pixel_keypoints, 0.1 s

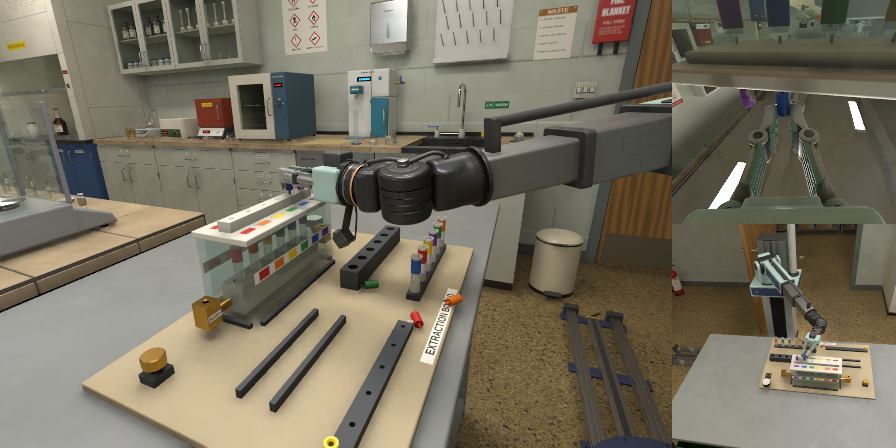R -78 -86 635, -75 -19 63, -66 26 -70, 12. Base. Camera 1193, -3 -95 -32

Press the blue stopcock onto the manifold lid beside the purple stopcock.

R507449507460435500451437513 B500500500
